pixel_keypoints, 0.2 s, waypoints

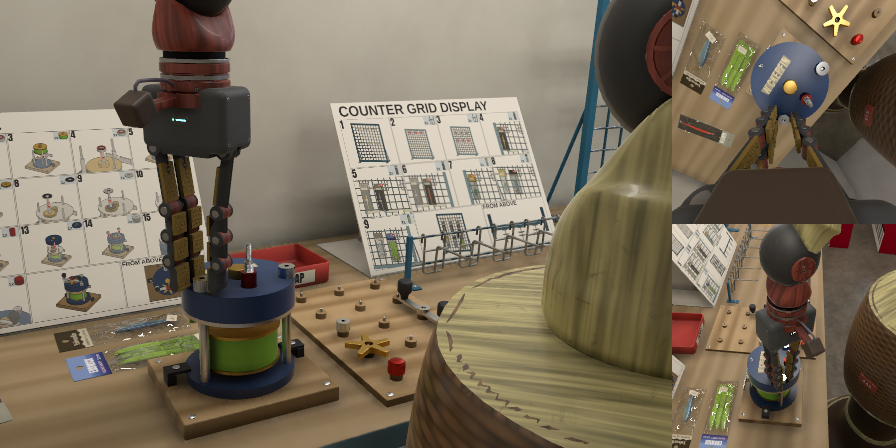R -133 44 672, -2 96 28, 91 13 -39, 22. Camera 385, 2 -96 -28

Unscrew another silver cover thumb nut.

R363388501358557512376575488
